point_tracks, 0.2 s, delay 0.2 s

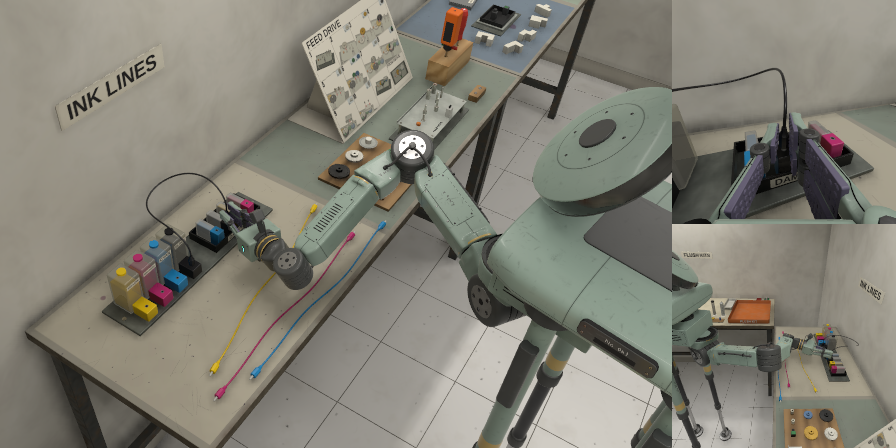R -245 -21 1590, -64 -47 61, 77 -42 48, 11. Base. Camera 1192, 6 -71 -70
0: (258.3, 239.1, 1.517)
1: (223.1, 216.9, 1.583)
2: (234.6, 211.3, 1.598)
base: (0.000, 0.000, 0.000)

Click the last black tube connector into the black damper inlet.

0: (257.9, 243.9, 1.530)
1: (225.2, 223.1, 1.602)
2: (232.5, 219.4, 1.612)
